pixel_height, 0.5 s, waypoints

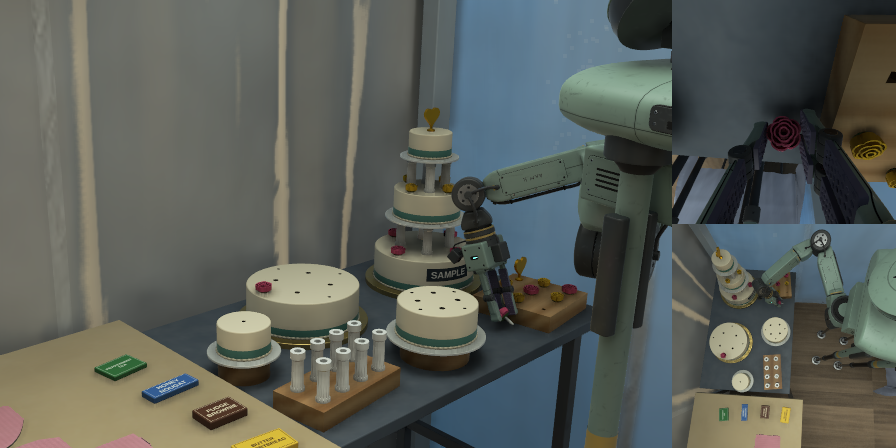R 351 687 1653, 29 93 -24, 63 1 78, 31. Base. Camera 727, 1 30 96, 100 -2 0

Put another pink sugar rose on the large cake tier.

R500295070501500499499 B500500500
